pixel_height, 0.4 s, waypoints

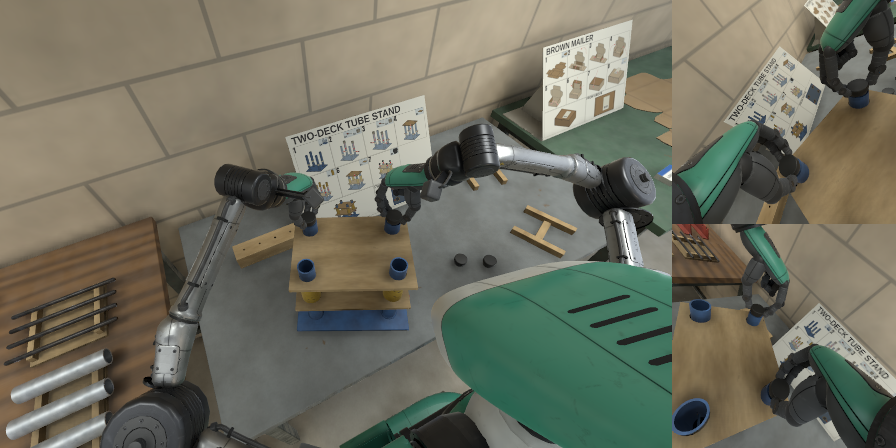R 102 517 424, -7 99 -9, -76 0 64, 25, tips 15 26 124, 24 66 125, 6 66 125, -10 42 56, -22 41 51. L -81 518 426, 10 100 0, -34 3 -94, 25, tips 14 -24 124, 24 -65 125, 6 -64 125, -10 -43 56, -22 -42 51. Base. Camera 770, -3 79 61, 100 4 0

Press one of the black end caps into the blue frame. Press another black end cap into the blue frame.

R393216243499500502484t505539483i497479492m500480490r500501500l501499501 L307218243500500500484t505461484i497519493m499520490r500500500l500500500 B500500500
